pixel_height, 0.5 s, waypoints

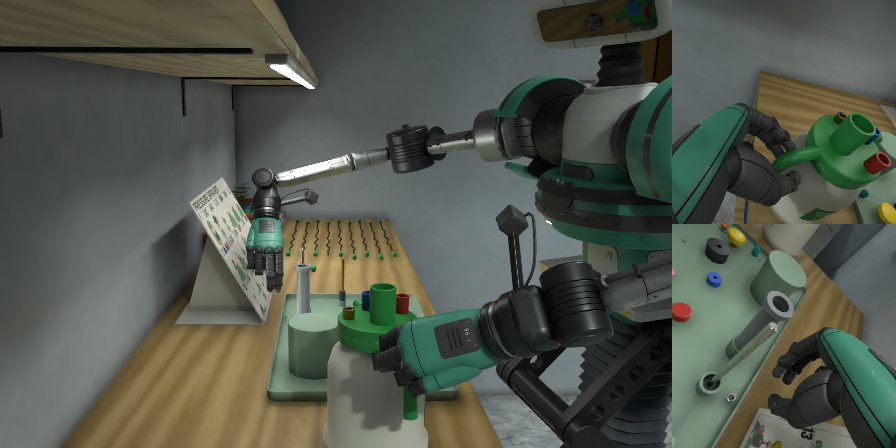R -128 380 1230, 0 100 -1, 12 -1 -99, 18, tips 15 31 124, 23 63 126, 7 63 125, -10 40 66, -21 39 60. L 88 295 674, -15 59 79, 97 -7 24, 21, tips 15 -29 124, 24 -65 125, 6 -65 125, -10 -41 66, -22 -39 60. Base. Camera 474, 0 20 98, 100 -1 0

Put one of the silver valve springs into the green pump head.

R287310026500484499501t500501500i500500500m500500500l500500500 L409353180500500500499t500500500i500500500r500500500l500500500 B500500500
